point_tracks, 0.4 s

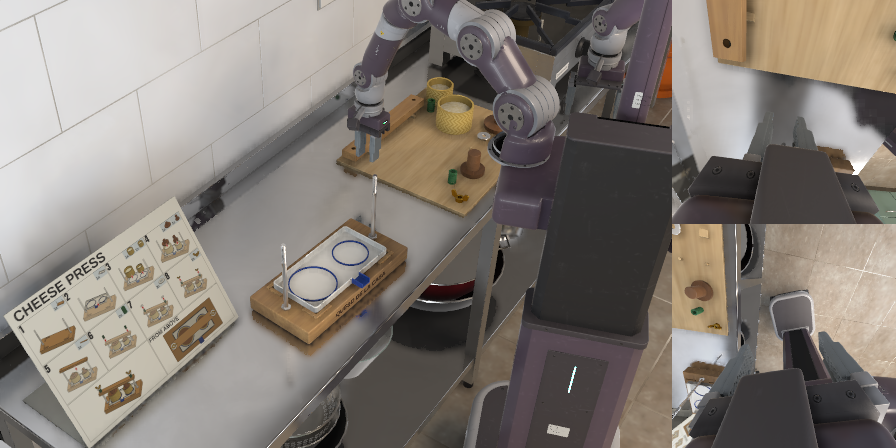R 578 -256 1964, 0 77 64, 97 17 -20, 94. L 78 -176 2157, -1 78 62, 80 38 -47, 31. Base. Camera 1361, 0 -77 -64
0: (601.5, 62.5, 1.887)
1: (565.3, 106.0, 1.975)
2: (617.0, 113.2, 1.953)
10: (367.9, 110.2, 2.083)
11: (374.9, 155.5, 2.146)
12: (358.2, 148.5, 2.169)
base: (0.000, 0.000, 0.000)

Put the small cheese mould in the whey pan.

0: (601.6, 62.5, 1.887)
1: (565.4, 106.0, 1.975)
2: (617.1, 113.2, 1.953)
10: (384.1, 89.3, 2.161)
11: (390.5, 133.0, 2.226)
12: (374.1, 126.5, 2.249)
